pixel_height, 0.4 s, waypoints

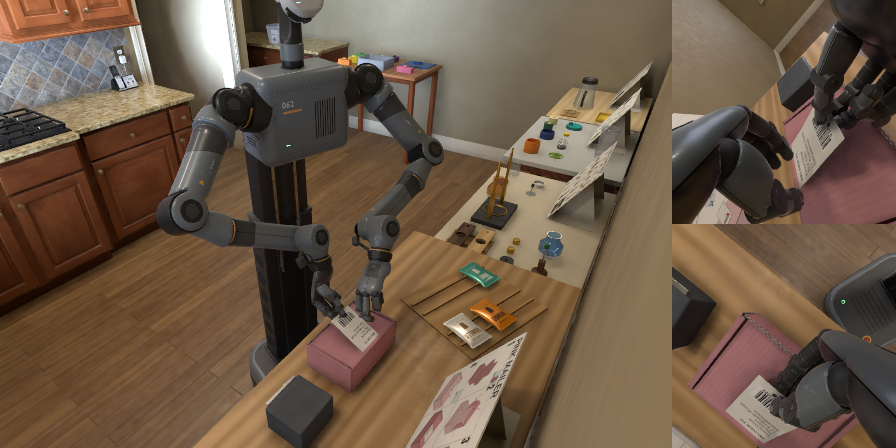R -2 840 855, 66 47 -59, -46 87 18, 0, tips 17 38 123, 24 53 124, 6 51 125, -13 41 61. L 82 821 850, 15 98 -15, 46 6 88, 32, tips 17 -22 123, 26 -71 125, 6 -71 124, -13 -40 66. Base. Camera 971, -1 54 84, 100 2 0

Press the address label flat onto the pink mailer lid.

R336317112500500500500t500503499i500499500m500498499r500500500 L361323128499500499499t500501500i500500500m500501500r500500500 B500500500
